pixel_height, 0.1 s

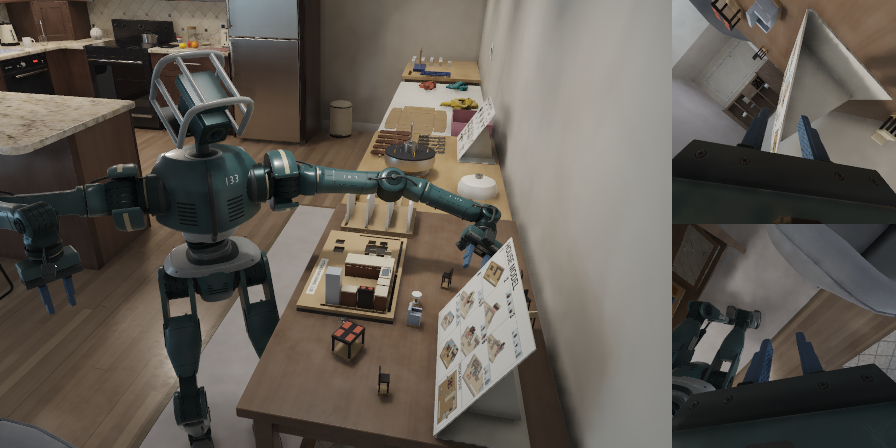R -597 667 897, 0 100 1, -72 0 -69, 33. L 382 710 1134, -37 30 -88, 85 50 -18, 40. Base. Camera 855, 1 46 89, 100 -1 0

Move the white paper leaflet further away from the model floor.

R060303188 L473275137500501500486 B500500500
